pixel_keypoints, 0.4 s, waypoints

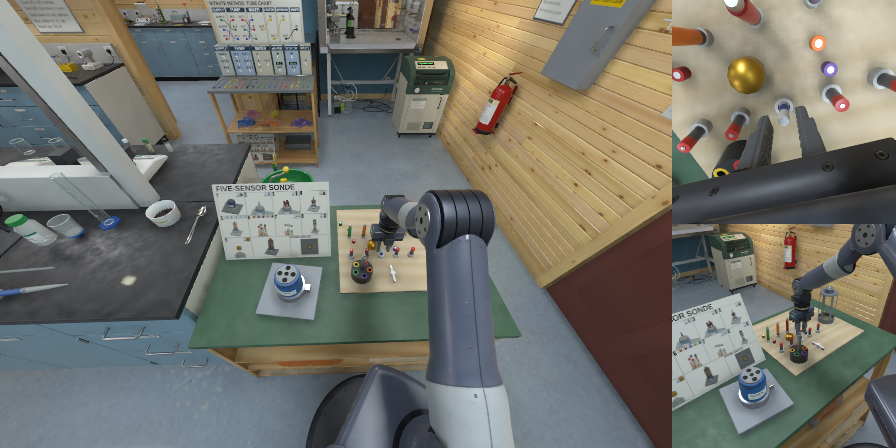R 180 93 862, 0 67 75, 100 -2 2, 28. Base. Head 33 49. Camera 774, 0 -66 -75

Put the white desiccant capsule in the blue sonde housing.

R551505505542536505548535504 B500500500 E499500
